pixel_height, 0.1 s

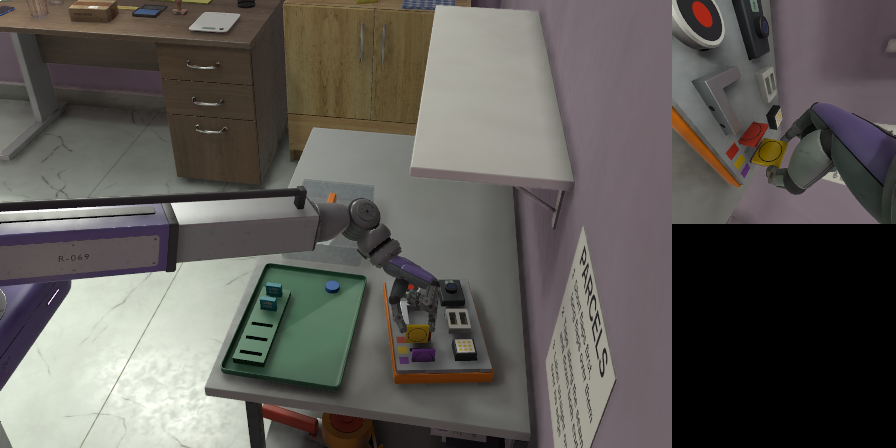R 159 904 903, 2 71 -71, 100 1 3, 19, tips 15 18 122, 15 70 123, 7 33 70, -8 29 64, -17 31 56. Base. Camera 997, 0 59 80, 100 0 0

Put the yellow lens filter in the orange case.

R424330081500499499484t501522494i504478495m500500501r500500499l501500500 B500500500
